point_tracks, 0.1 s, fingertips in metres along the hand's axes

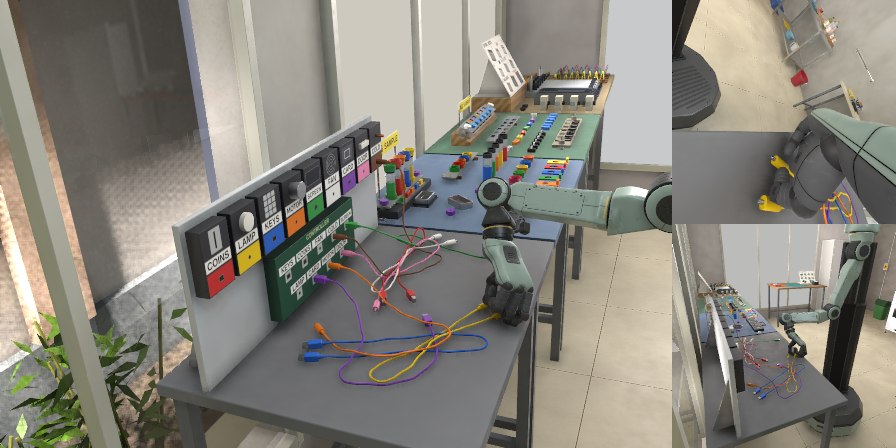R 342 200 1329, -27 91 31, 33 39 -86, 10, tips 22 36 128, 24 77 130, 8 52 89, -13 48 79. Base. Camera 1550, -8 -93 -36
0: (517.1, 267.1, 1.292)
1: (493.0, 314.1, 1.342)
2: (500.8, 321.4, 1.316)
3 thumb: (0.022, 0.036, 0.128)
4 index: (0.024, 0.077, 0.130)
5 middle: (0.008, 0.052, 0.089)
6 ring: (-0.013, 0.048, 0.079)
base: (0.000, 0.000, 0.000)

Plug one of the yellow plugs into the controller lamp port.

0: (518.5, 268.1, 1.289)
1: (495.7, 316.4, 1.336)
2: (502.8, 323.4, 1.309)
3 thumb: (0.022, 0.035, 0.128)
4 index: (0.023, 0.077, 0.130)
6 ring: (-0.014, 0.048, 0.079)
